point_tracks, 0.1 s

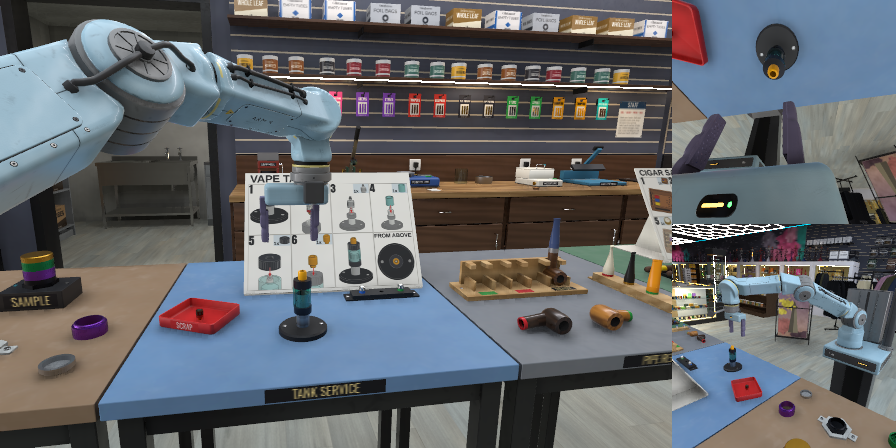R -44 16 704, -2 98 21, 98 -2 20, 72. Camera 348, 1 -98 -20
0: (310.0, 162.9, 0.679)
1: (283.1, 233.0, 0.695)
2: (335.5, 231.6, 0.713)

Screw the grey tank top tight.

0: (303.2, 157.8, 0.670)
1: (280.4, 231.9, 0.666)
2: (324.4, 225.1, 0.723)
